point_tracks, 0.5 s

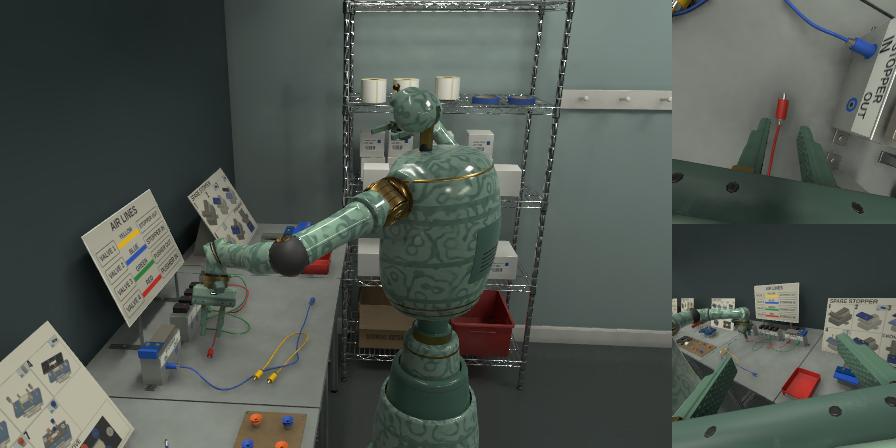R 176 -330 2038, -83 33 -44, -54 -30 79, 110. L -334 288 1491, -10 99 1, -99 -10 -8, 30. Base. Camera 834, 0 -94 -34
0: (408.4, 124.5, 2.092)
1: (394.1, 136.0, 1.987)
2: (372.5, 130.0, 2.090)
10: (214.6, 286.1, 1.489)
11: (200.7, 329.9, 1.489)
12: (219.7, 331.5, 1.493)
base: (0.000, 0.000, 0.000)

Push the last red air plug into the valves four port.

0: (408.4, 124.5, 2.091)
1: (394.1, 136.0, 1.987)
2: (372.5, 130.0, 2.089)
10: (213.6, 304.0, 1.487)
11: (200.1, 348.2, 1.484)
12: (219.3, 349.3, 1.490)
